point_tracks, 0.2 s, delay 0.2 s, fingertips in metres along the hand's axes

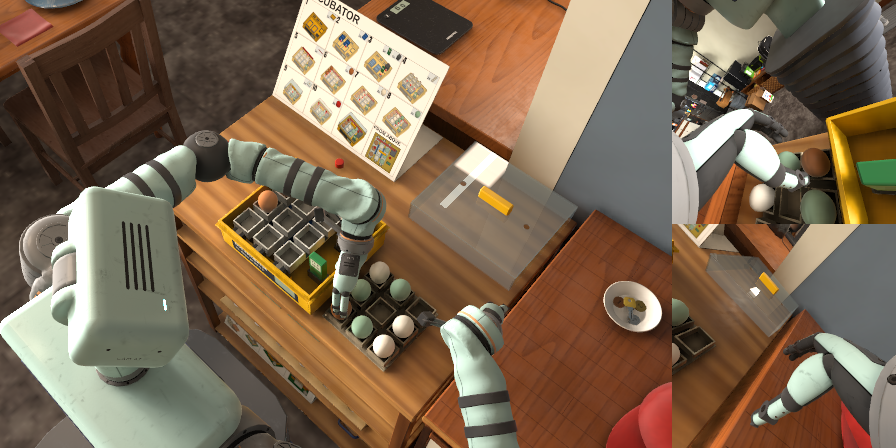R 254 194 1073, 0 55 84, 68 -61 40, 81, tips 12 -9 103, 18 87 105, 3 88 105. L 13 138 1171, -1 54 84, 17 -83 54, 55, tips 12 -5 104, 18 -73 106, 4 -74 105. Base. Camera 1999, 0 -55 -84
0: (492.8, 303.0, 0.973)
1: (461.0, 352.3, 1.053)
2: (493.9, 313.3, 1.094)
3 thumb: (0.012, -0.009, 0.103)
4 index: (0.018, 0.087, 0.105)
5 middle: (0.003, 0.088, 0.105)
10: (343.1, 264.1, 1.070)
11: (345.0, 277.2, 1.191)
12: (338.5, 311.7, 1.151)
13 thumb: (0.012, -0.005, 0.104)
14 index: (0.018, -0.073, 0.106)
15 middle: (0.004, -0.074, 0.105)
base: (0.000, 0.000, 0.000)

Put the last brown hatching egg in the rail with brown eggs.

0: (492.3, 302.6, 0.973)
1: (460.6, 351.9, 1.053)
2: (493.6, 313.0, 1.094)
4 index: (0.018, 0.087, 0.104)
10: (342.7, 266.4, 1.078)
11: (344.8, 278.9, 1.199)
12: (338.6, 313.5, 1.158)
14 index: (0.017, -0.073, 0.106)
15 middle: (0.004, -0.073, 0.105)
